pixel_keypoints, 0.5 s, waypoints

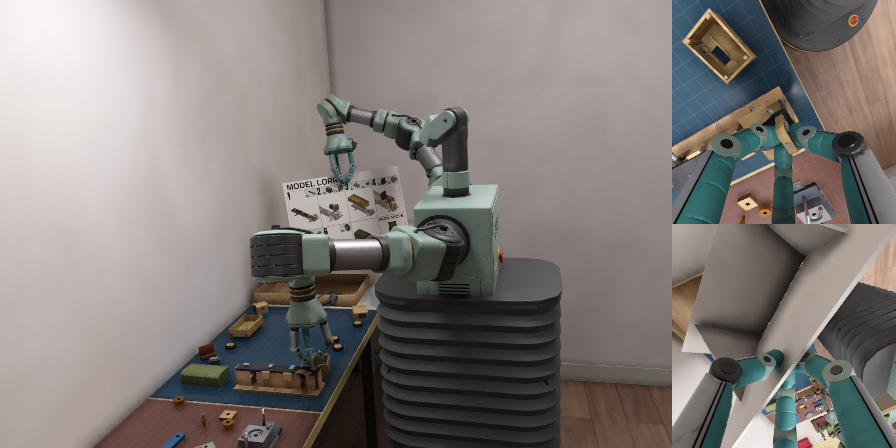R 25 -145 1976, 18 98 -1, 36 -8 -93, 0, tips 0 -8 146, 5 5 146, -5 5 146. L -55 313 1401, 13 97 21, 96 -7 -28, 6, tips 0 13 146, 7 -6 145, -9 -6 144. Base. Camera 704, -8 -97 -23

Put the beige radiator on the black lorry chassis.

R500378500504434506510430493t500523484i473483475m526482475 L469634502480706503472706501t500486493i498510497m500508498 B500500500
